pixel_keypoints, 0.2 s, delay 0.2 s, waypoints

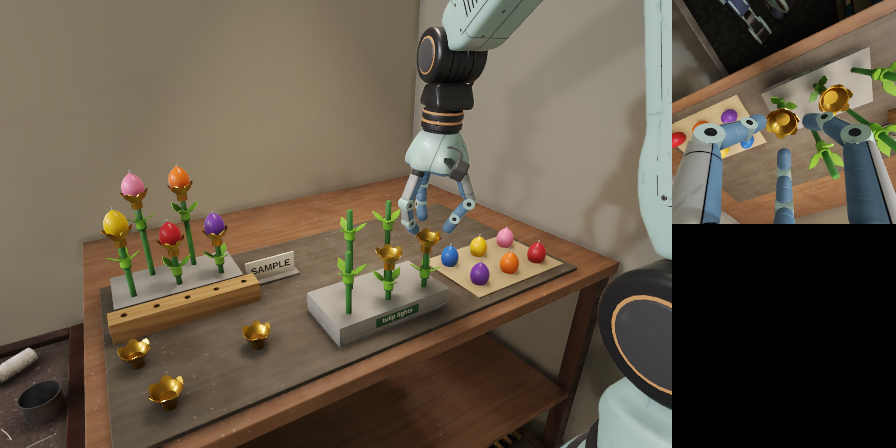R 151 -5 689, -3 90 43, -91 -20 36, 48, tips 0 -32 147, 28 16 147, -27 16 147. Base. Camera 452, -2 -91 -41

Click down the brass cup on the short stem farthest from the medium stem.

R605388498606499506579490494t500512500i489494500m511493500 B500500500
